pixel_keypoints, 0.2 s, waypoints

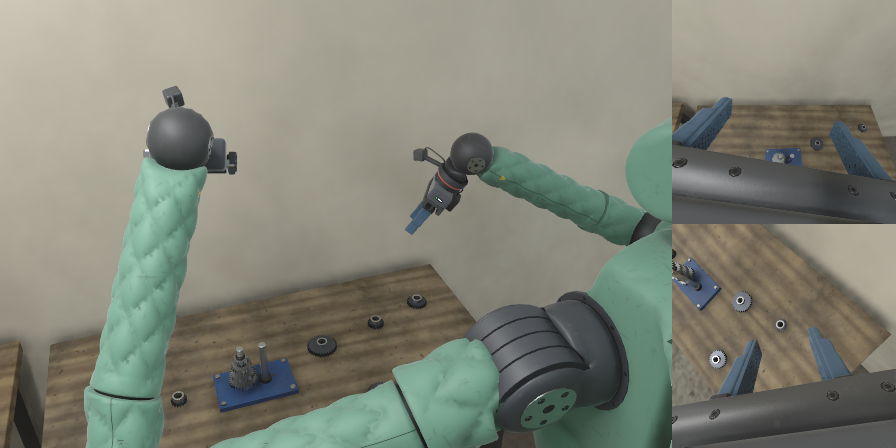R 176 -6 1452, -51 67 54, 27 -47 84, 53. L -236 -94 1077, -12 9 99, 99 -1 12, 110. Camera 1852, -2 -86 -52

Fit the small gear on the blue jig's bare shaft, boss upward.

R593469513563535518569514512 L352393500398415500319415500
